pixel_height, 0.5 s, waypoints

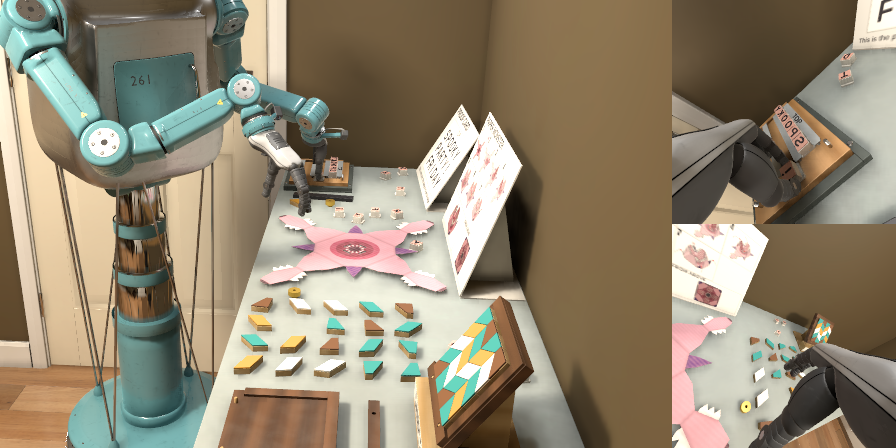R -87 535 1425, 0 100 0, 70 0 -71, 96, tips 15 -12 123, 21 106 124, 4 106 125. L -30 690 2054, 0 100 0, -2 0 -100, 10, tips 15 -29 124, 15 -63 125, 7 -45 63. Base. Camera 733, 1 38 93, 100 -3 0

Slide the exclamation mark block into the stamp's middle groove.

R285198197 L318169040501501501505t500503500i500497500m500500500 B500500500
